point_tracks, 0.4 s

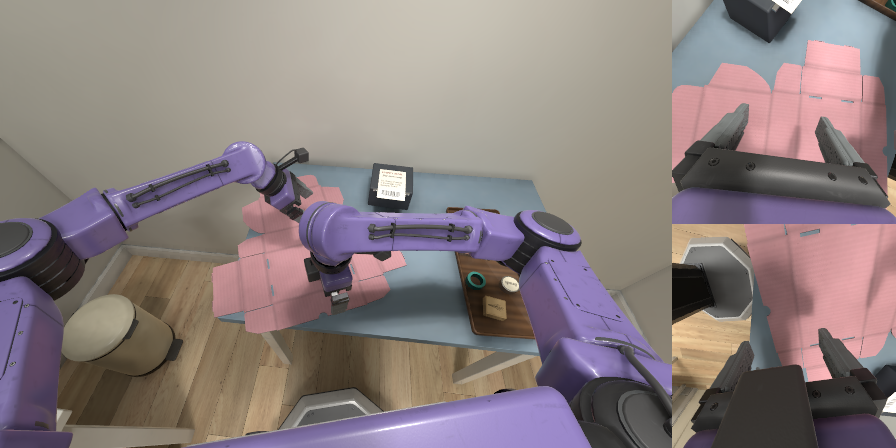R -10 126 572, -2 56 83, -28 -80 54, 94. L -66 -41 700, 54 39 74, 23 78 -58, 94. Base. Head -8 53. Camera 633, 0 -60 -80
0: (330.4, 257.3, 0.473)
1: (338.0, 310.5, 0.541)
2: (323.0, 260.0, 0.602)
10: (275.7, 183.7, 0.611)
11: (313.2, 224.7, 0.668)
12: (305.1, 190.9, 0.733)
base: (0.000, 0.000, 0.000)
head: (-0.139, 0.926)

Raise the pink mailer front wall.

0: (330.4, 257.3, 0.472)
1: (338.0, 310.6, 0.541)
2: (323.1, 260.0, 0.602)
10: (273.8, 182.4, 0.612)
11: (313.0, 221.9, 0.670)
12: (302.9, 189.1, 0.735)
